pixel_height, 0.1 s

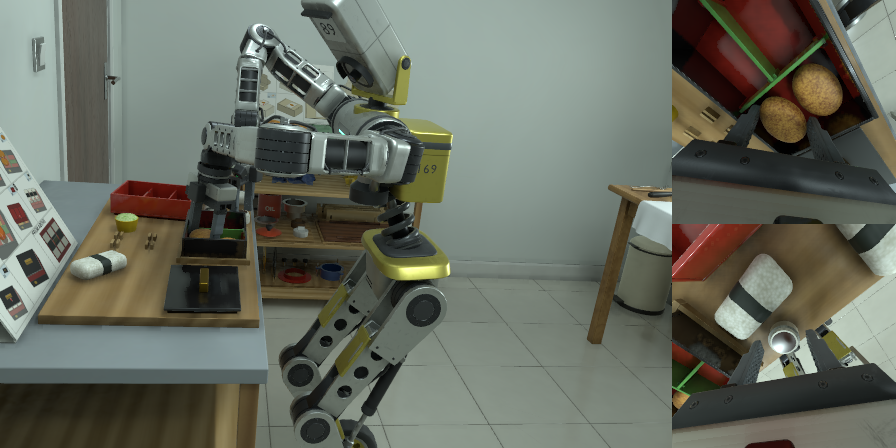R -183 485 1500, 0 100 0, 36 0 93, 60. L -232 477 1278, -12 99 -3, 71 6 -70, 65. Base. Camera 537, 3 32 95, 100 -10 0

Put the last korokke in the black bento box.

R240213041500500500500 L202239048500500500494 B500500500
